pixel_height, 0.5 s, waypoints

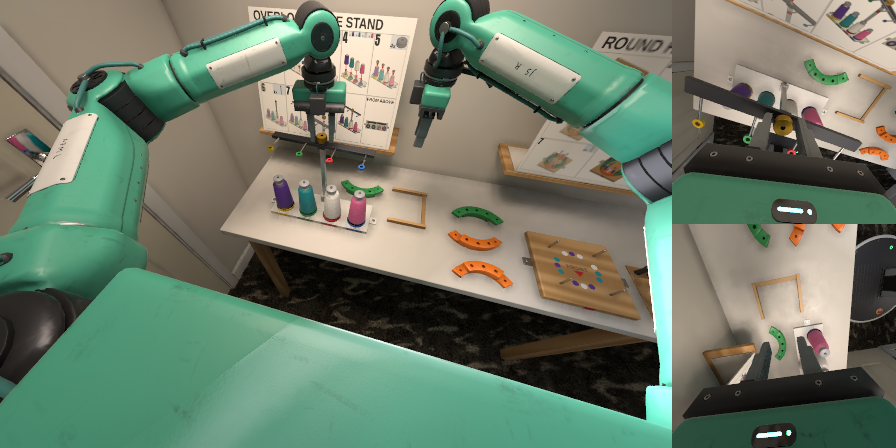R 201 315 487, -1 100 -1, -26 -1 -96, 39. L -35 332 513, 0 100 -1, 100 0 -10, 35. Base. Camera 582, 0 81 58, 100 0 0

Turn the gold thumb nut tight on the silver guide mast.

R419135269500500500500 L321135252501378501500 B500500500
